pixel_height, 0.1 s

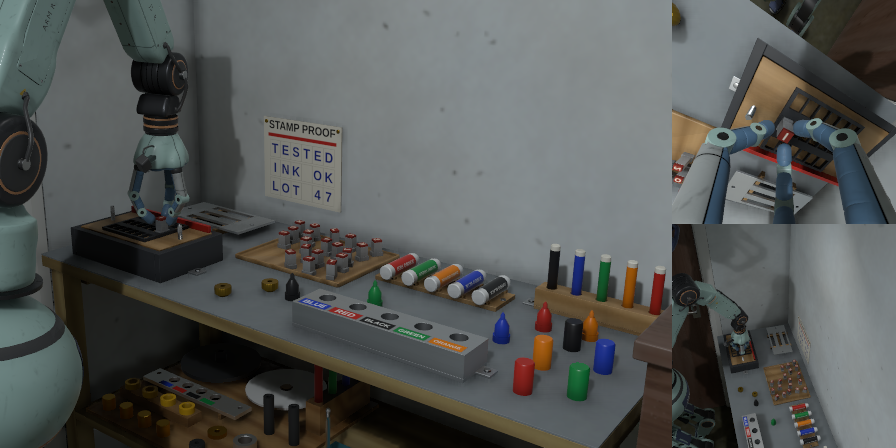R -304 426 1428, -4 100 2, -79 -4 61, 25, tips 0 -21 147, 18 11 147, -18 11 147. Base. Camera 517, 0 29 96, 100 -1 0

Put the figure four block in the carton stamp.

R162206105500501500499t500500500i500500500m500500500 B500500500
